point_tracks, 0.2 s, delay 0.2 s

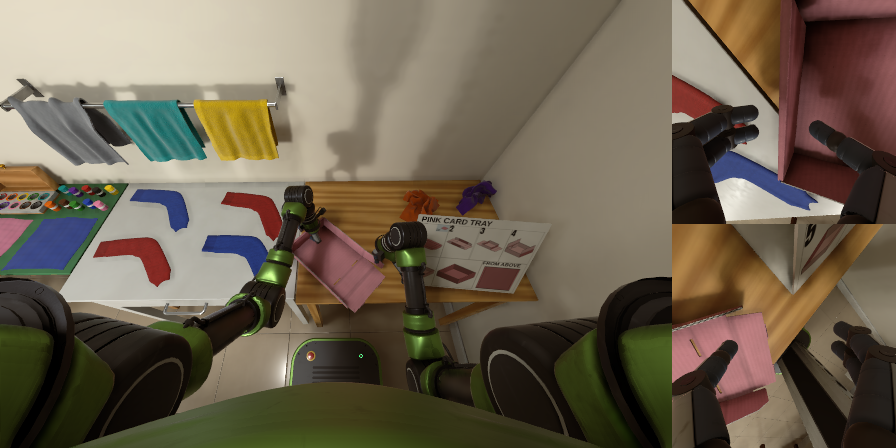R 192 158 789, 23 70 68, 68 39 -63, 105, tips 0 -61 146, 12 61 147, -12 61 146. L -124 33 937, -22 32 92, 65 75 -11, 50, tips 0 34 132, 12 -33 133, -12 -33 133. Base. Head 0 57. Camera 869, 0 -54 -84
0: (387.2, 246.6, 0.707)
1: (375.5, 259.1, 0.828)
2: (405.1, 277.6, 0.750)
3: (0.000, -0.061, 0.146)
4: (0.012, 0.061, 0.147)
5: (-0.012, 0.061, 0.146)
10: (308.4, 221.8, 0.826)
11: (310.7, 237.4, 0.933)
12: (300.0, 224.7, 0.940)
13: (0.000, 0.034, 0.132)
14: (0.012, -0.033, 0.133)
15: (-0.012, -0.033, 0.133)
base: (0.000, 0.000, 0.000)
head: (-0.001, 1.002)

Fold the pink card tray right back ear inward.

0: (387.2, 246.6, 0.707)
1: (375.5, 259.2, 0.828)
2: (405.1, 277.5, 0.750)
3: (0.000, -0.062, 0.146)
10: (310.0, 216.8, 0.802)
11: (315.3, 235.6, 0.906)
12: (298.6, 223.2, 0.912)
13: (0.000, 0.045, 0.143)
14: (0.012, -0.041, 0.144)
15: (-0.012, -0.041, 0.144)
